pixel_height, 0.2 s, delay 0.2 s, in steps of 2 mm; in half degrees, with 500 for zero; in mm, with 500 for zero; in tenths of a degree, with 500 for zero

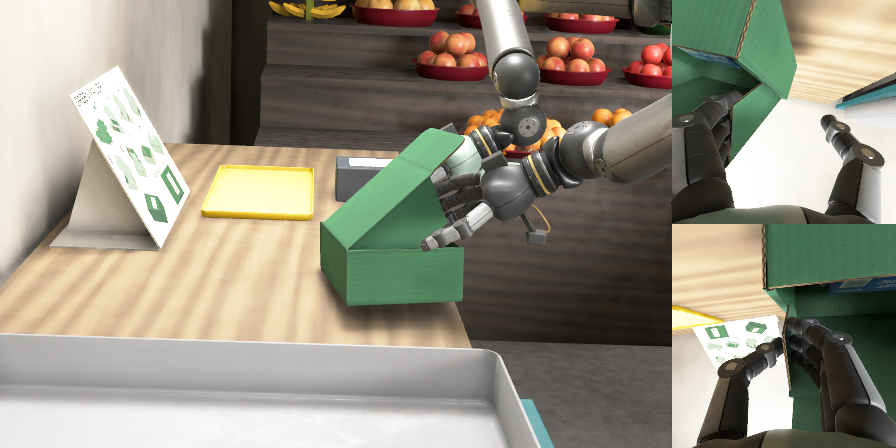R 121 396 1640, -85 52 -4, 1 -6 -100, 0, tips 0 -5 141, 23 11 148, 0 12 149, -23 14 148. L 152 375 1355, -83 53 17, -12 13 -98, 92, tips 0 54 145, 23 -55 146, 0 -56 145, -23 -58 145. Base. Camera 1309, 1 27 96, 100 -4 0

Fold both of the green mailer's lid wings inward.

R396190456501501500499t500503498i500493497m500489496r500489496 L433225467502500500529t500516499i500486501m500486501r500493503 B500500500
